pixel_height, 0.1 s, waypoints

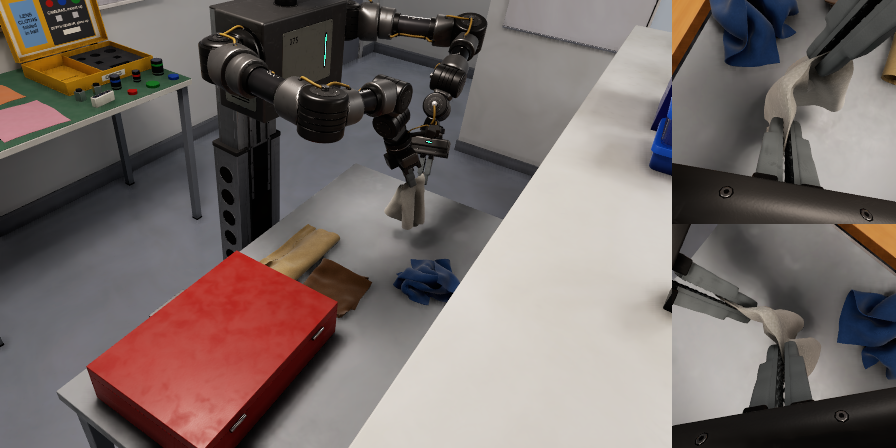R 255 740 1193, 39 91 12, 33 -2 -94, 4. L 299 768 1248, -13 84 -53, -93 8 35, 4. Base. Camera 941, 4 60 80, 100 -7 0

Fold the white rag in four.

R411181201499483503498 L423178177507507499498 B500500500
